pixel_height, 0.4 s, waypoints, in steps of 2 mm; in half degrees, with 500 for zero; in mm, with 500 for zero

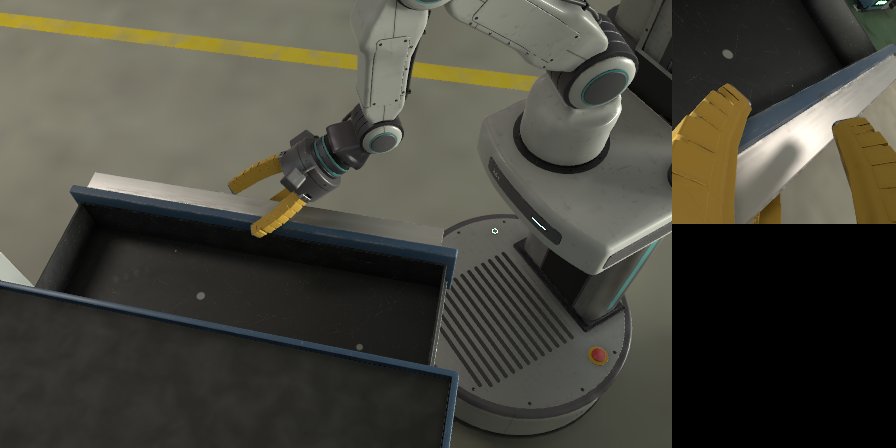R -180 835 577, -82 54 -19, -57 -69 45, 66. Camera 1761, -5 84 55, 100 6 0

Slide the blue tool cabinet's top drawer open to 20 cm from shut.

R249206463500500500535
